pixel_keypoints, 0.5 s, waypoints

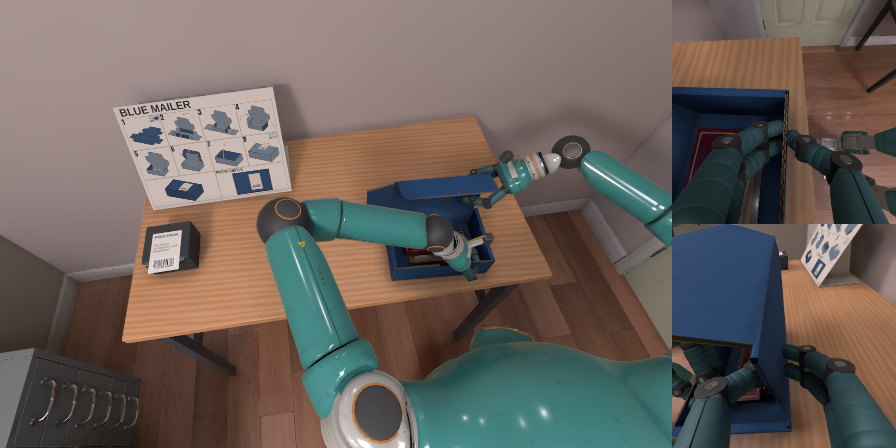R 319 -74 888, -82 35 44, -7 -84 54, 3, tips 0 -15 143, 12 4 144, -12 5 145. L 334 98 881, 59 34 73, 8 88 -47, 0, tips 0 9 144, 12 -6 145, -12 -5 146. Base. Camera 880, -5 -52 -85

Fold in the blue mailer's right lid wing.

R677424501628458503627449498t500512495i500489495m500487493 L616534498635564494631546502t500510501i500490500m500488500 B500500500
